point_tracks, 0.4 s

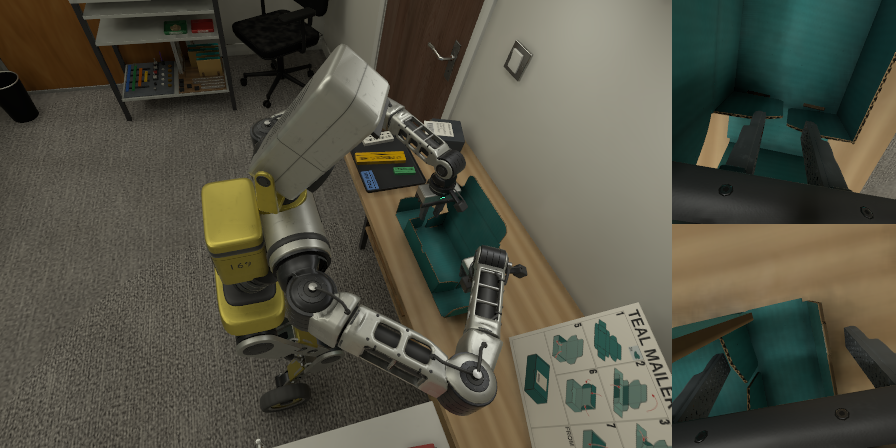R 369 186 973, 14 50 85, 26 81 -52, 110. L 281 -29 1094, -4 58 81, -97 19 -18, 35. Base. Camera 919, 7 -58 -81
0: (481.3, 275.3, 0.871)
1: (461.7, 270.9, 1.007)
2: (483.9, 315.1, 0.939)
10: (439.2, 186.8, 0.996)
11: (419.9, 214.9, 1.089)
12: (436.7, 211.6, 1.099)
base: (0.000, 0.000, 0.000)

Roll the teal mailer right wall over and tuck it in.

0: (473.1, 275.8, 0.910)
1: (454.9, 271.0, 1.047)
2: (475.5, 313.7, 0.980)
10: (438.4, 189.7, 1.007)
11: (419.2, 217.1, 1.100)
12: (435.8, 213.8, 1.110)
